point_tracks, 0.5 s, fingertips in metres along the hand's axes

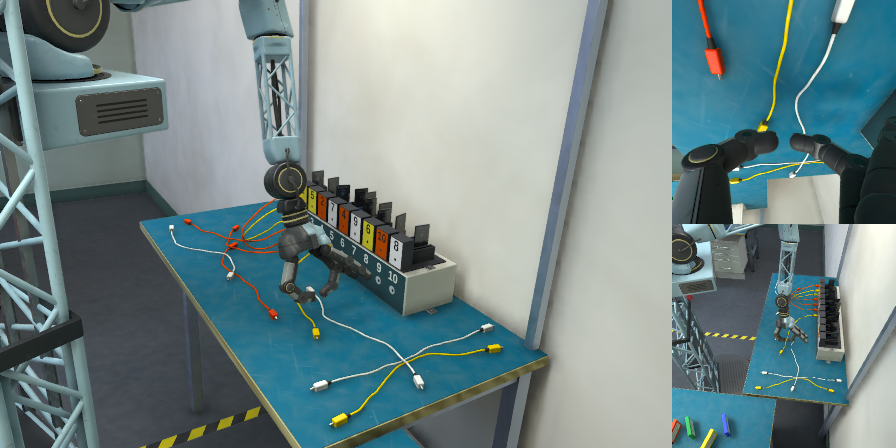R -41 169 1275, 26 96 12, 83 -29 48, 13, tips 0 -19 158, 30 125 157, 0 17 160, -30 124 157. Camera 1493, 4 -93 -37
0: (303.1, 246.9, 1.261)
1: (311.1, 299.2, 1.267)
2: (323.3, 294.2, 1.283)
3 thumb: (0.000, -0.019, 0.158)
4 index: (0.030, 0.125, 0.157)
5 middle: (0.000, 0.017, 0.160)
6 ring: (-0.030, 0.124, 0.157)

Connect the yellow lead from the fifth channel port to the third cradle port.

0: (310.5, 254.3, 1.240)
1: (309.2, 308.2, 1.245)
2: (323.7, 306.0, 1.251)
4 index: (0.030, 0.124, 0.157)
